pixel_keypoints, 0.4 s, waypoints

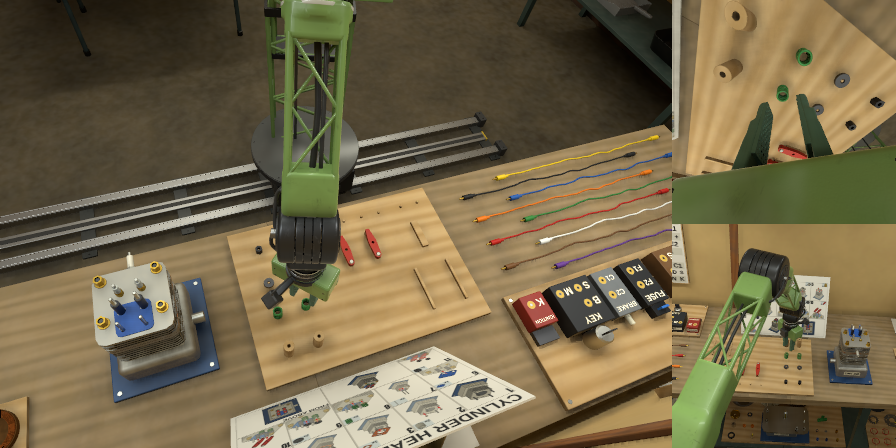R -63 143 838, -9 53 85, -88 -43 18, 32. Base. Camera 864, 9 -53 -85

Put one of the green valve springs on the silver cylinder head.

R471584563480629555458610555 B500500500
